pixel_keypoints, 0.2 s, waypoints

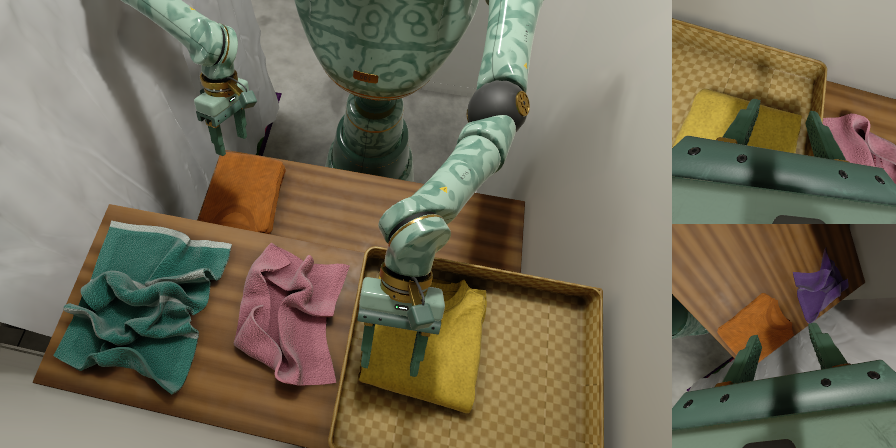R -224 -178 963, -1 69 72, -50 62 -61, 61. L 79 201 659, -10 93 36, -99 -15 9, 60. Base. Camera 1202, -3 -37 -93

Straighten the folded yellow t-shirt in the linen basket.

R384297501406359500382388500 L565595500525694500579709500 B500500500
